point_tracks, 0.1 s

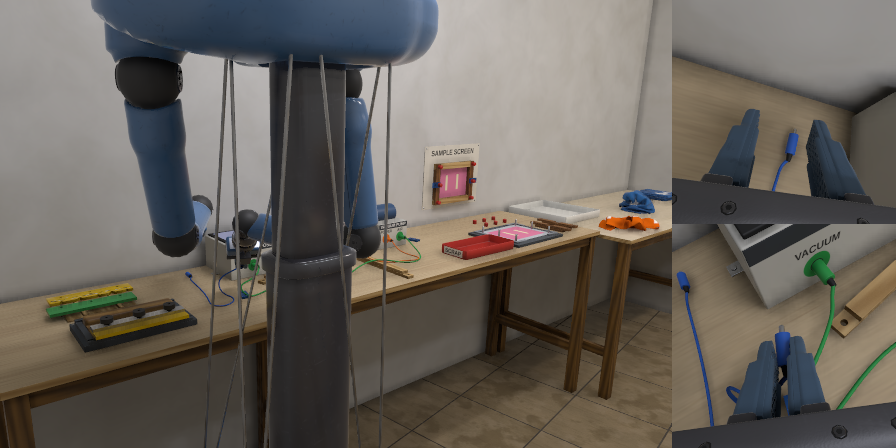R -281 116 1601, -21 52 83, 96 -5 27, 13. L -484 69 1676, -45 51 73, 74 -24 62, 42. Base. Camera 1371, 1 -97 -23
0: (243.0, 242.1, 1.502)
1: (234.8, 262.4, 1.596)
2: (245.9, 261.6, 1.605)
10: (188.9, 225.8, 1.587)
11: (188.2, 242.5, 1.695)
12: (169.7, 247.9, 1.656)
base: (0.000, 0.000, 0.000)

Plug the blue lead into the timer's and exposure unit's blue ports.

0: (253.3, 245.4, 1.474)
1: (246.2, 265.8, 1.570)
2: (253.1, 265.3, 1.576)
10: (195.4, 230.5, 1.612)
11: (195.0, 247.5, 1.719)
12: (176.1, 251.2, 1.682)
